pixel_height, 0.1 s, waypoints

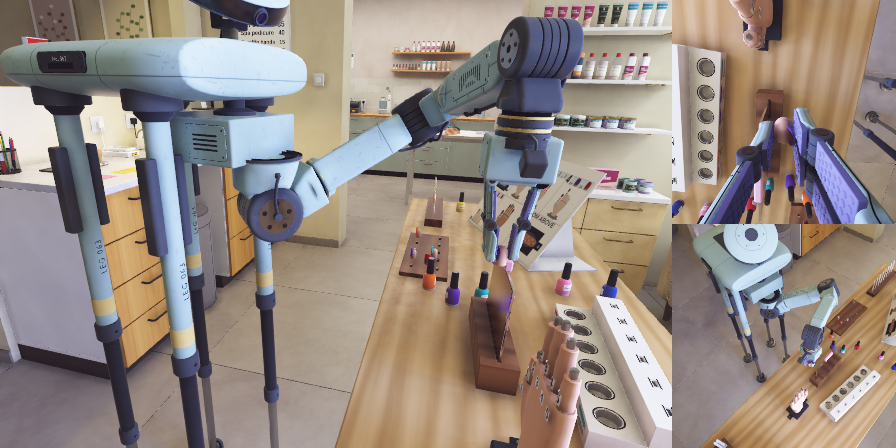R 232 200 496, -1 100 1, -98 -1 21, 18. Base. Camera 451, 1 33 94, 100 -2 0

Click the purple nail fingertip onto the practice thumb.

R527263247499517499482 B500500500
